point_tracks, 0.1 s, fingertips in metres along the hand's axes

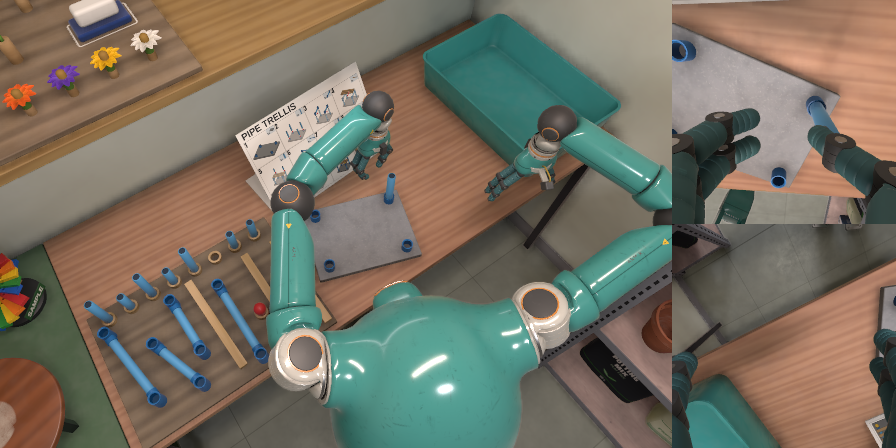R 445 -88 1170, 2 48 88, -98 16 -7, 126, tips 0 -75 146, 12 74 147, -12 74 147. L 96 -152 1307, 0 49 87, 82 -50 28, 35, tips 0 27 146, 12 -26 147, -12 -25 147. Base. Camera 2093, -3 -48 -88
0: (536.2, 156.9, 1.065)
1: (548.0, 181.9, 1.175)
2: (490.0, 191.5, 1.165)
3 thumb: (0.000, -0.075, 0.146)
4 index: (0.012, 0.074, 0.147)
5 middle: (-0.012, 0.074, 0.147)
10: (373.6, 138.1, 1.203)
11: (378.6, 161.9, 1.315)
12: (362.3, 171.4, 1.300)
13 thumb: (0.000, 0.027, 0.146)
14 index: (0.012, -0.026, 0.147)
15 middle: (-0.012, -0.025, 0.147)
base: (0.000, 0.000, 0.000)

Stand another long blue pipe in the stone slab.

0: (536.1, 156.9, 1.065)
1: (548.1, 181.9, 1.175)
2: (490.0, 191.5, 1.165)
10: (352.9, 141.2, 1.202)
11: (359.6, 164.9, 1.314)
12: (343.3, 174.3, 1.299)
